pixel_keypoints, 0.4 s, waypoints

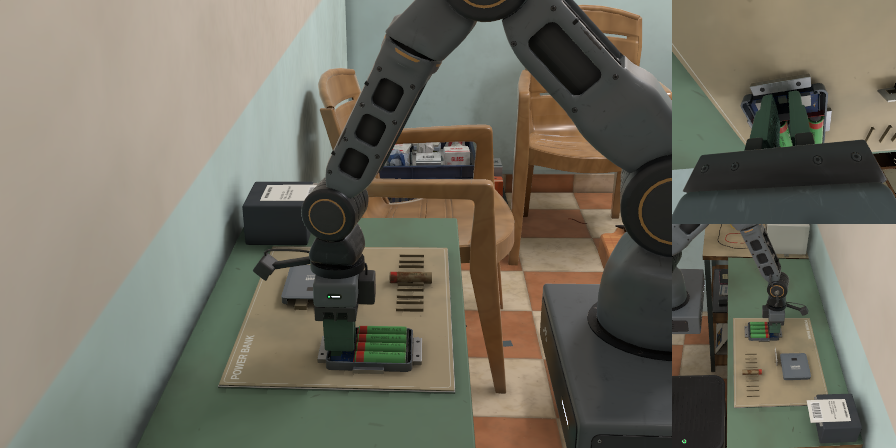R 6 150 1146, 3 92 40, 10 -40 91, 15. Base. Camera 620, -4 -92 -40

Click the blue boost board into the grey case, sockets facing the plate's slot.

R500546500501681494504652506 B500500500
